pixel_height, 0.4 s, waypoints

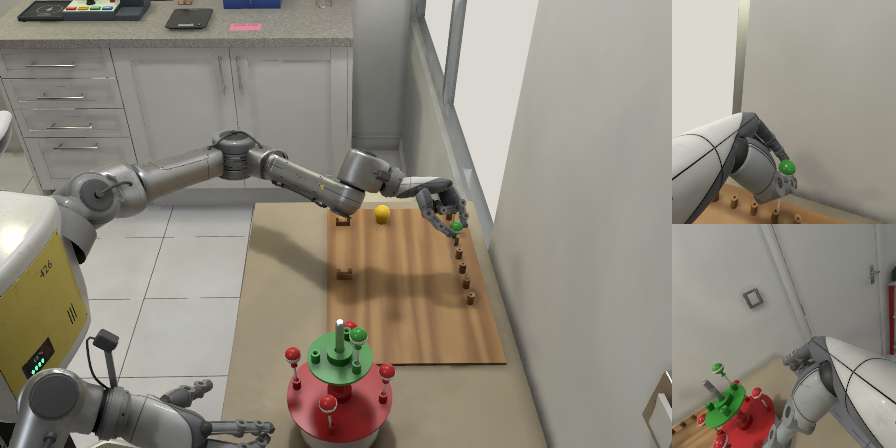R -145 728 504, 57 53 63, 73 2 -68, 104, tips 9 -10 133, 25 112 135, 7 113 135, -11 113 131. L 246 799 993, 51 64 -57, -84 24 -49, 10, tips 15 -32 134, 17 -68 135, 7 -47 69, -11 -45 61. Base. Camera 986, 0 62 78, 100 0 0

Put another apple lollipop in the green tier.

R233406258 L432231232499525500490t501487497i502515495m500499499r500498499 B500500500
